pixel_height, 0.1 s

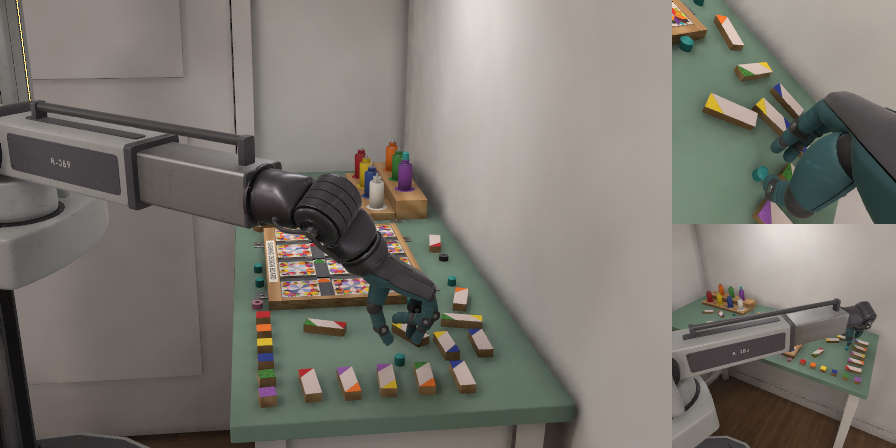R 93 509 970, 0 100 0, 96 0 30, 23, tips 15 29 122, 24 66 123, 6 67 123, -8 31 79, -19 32 71. Base. Camera 557, 0 34 94, 100 0 0

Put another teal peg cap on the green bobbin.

R400332048500500500500t500500500i500500499m500500500r500500500l500500500 B500500500
